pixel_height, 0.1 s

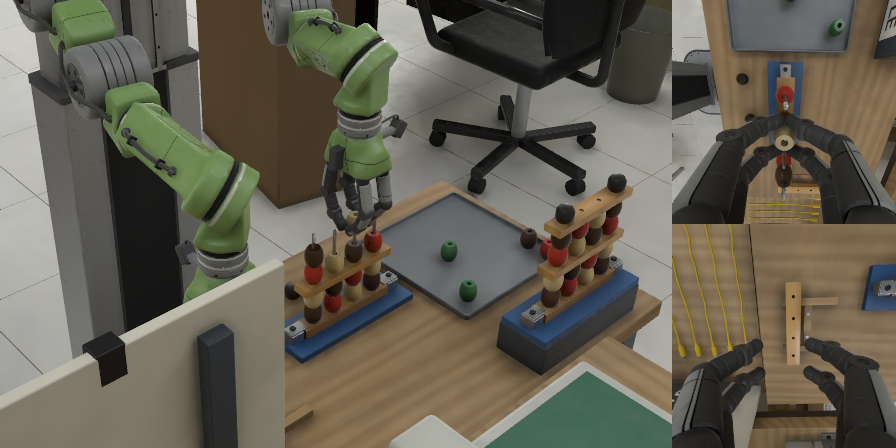R -113 889 989, 0 100 0, 74 0 68, 45, tips 18 -30 147, 18 31 146, -18 31 146, -18 -31 146. L 50 849 1249, 0 100 0, 68 0 -74, 0, tips 19 8 147, 18 -8 146, -18 -8 146, -18 9 146. Base. Camera 1019, 1 57 82, 100 -3 0

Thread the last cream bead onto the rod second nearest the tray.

R226359130500500500501i500500500m500500500r500500500 L354228154500500500500t500500499i500501500m500501499r500499500 B500500500
